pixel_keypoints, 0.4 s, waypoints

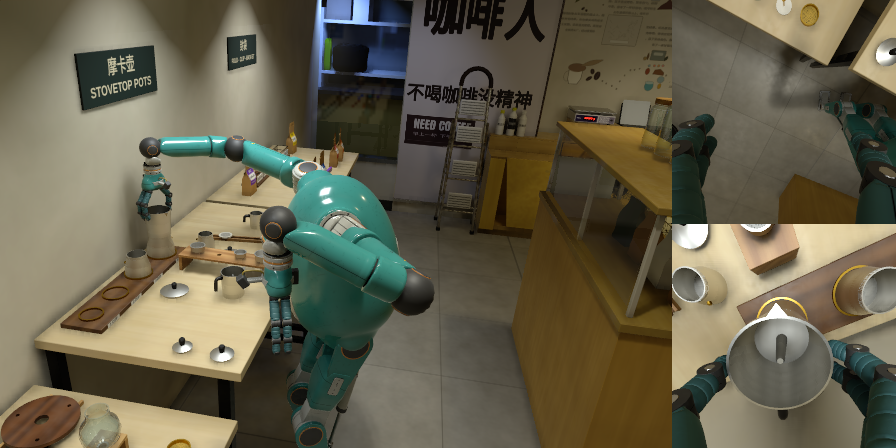R -643 -44 1814, -5 92 39, -50 32 -80, 88, tips 0 -58 146, 12 47 146, -12 47 146. L -124 216 1073, -5 92 38, -23 -38 89, 126, tips 0 75 145, 12 -74 147, -12 -74 147. Base. Camera 1734, 5 -92 -39

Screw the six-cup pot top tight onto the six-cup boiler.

R318434501331477496311487506t500530498i500480498m500480499 L441576500
